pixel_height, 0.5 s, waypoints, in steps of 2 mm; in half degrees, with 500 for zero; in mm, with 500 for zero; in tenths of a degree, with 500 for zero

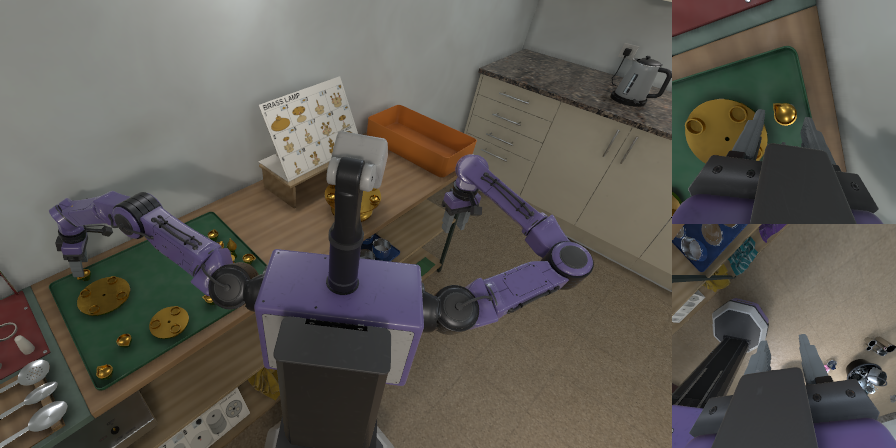R 393 803 904, 0 100 0, 95 0 31, 42. L -769 963 843, -19 98 -6, -27 1 96, 54. Base. Camera 1832, 3 67 74, 100 -4 0

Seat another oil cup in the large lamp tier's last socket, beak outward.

R453225515 L080268425500466501500 B500500500
